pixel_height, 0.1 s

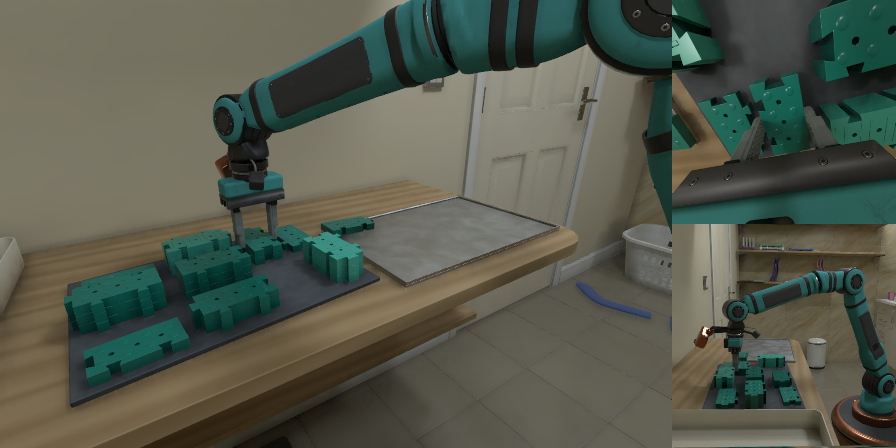R -162 275 652, 0 100 0, -83 0 -55, 55. Camera 316, -1 36 93, 100 2 0

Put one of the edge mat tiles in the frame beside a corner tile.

R256234044500500500492
